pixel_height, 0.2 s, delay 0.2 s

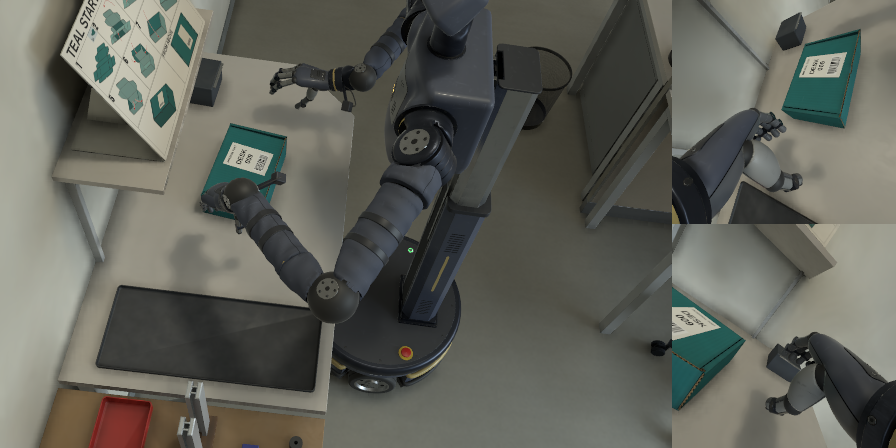R 4 1398 1318, -57 82 6, -82 -57 9, 70, tips 15 4 124, 21 89 126, 4 90 125, -12 90 121, -27 88 110. L -114 1368 898, 5 100 -7, 56 -9 -83, 71, tips 15 -4 124, 21 -90 125, 4 -89 125, -13 -90 122, -28 -92 108. Base. Camera 1531, 8 83 55, 99 -10 0

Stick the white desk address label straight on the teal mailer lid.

done
